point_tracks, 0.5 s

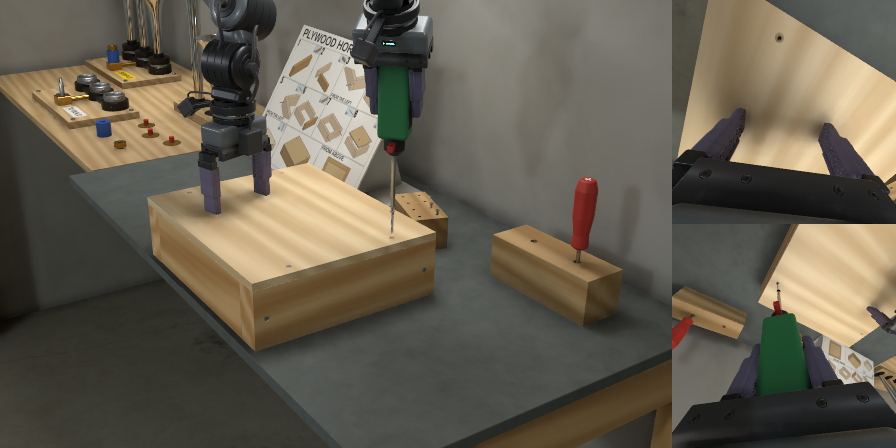R 82 -163 1172, 9 73 68, -97 -10 24, 46. L -154 -45 1362, 0 92 40, 66 -30 69, 94. Base. Camera 612, 0 -92 -40
0: (391.4, 23.3, 1.091)
1: (419.7, 104.0, 1.164)
2: (371.6, 100.6, 1.180)
10: (232.9, 120.7, 1.315)
11: (262.9, 184.7, 1.402)
12: (209.2, 204.9, 1.323)
base: (0.000, 0.000, 0.000)

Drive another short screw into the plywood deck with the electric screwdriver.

0: (391.4, 34.3, 1.096)
1: (416.1, 113.7, 1.171)
2: (375.1, 110.7, 1.184)
10: (232.2, 124.8, 1.319)
11: (262.3, 188.5, 1.405)
12: (208.7, 208.9, 1.327)
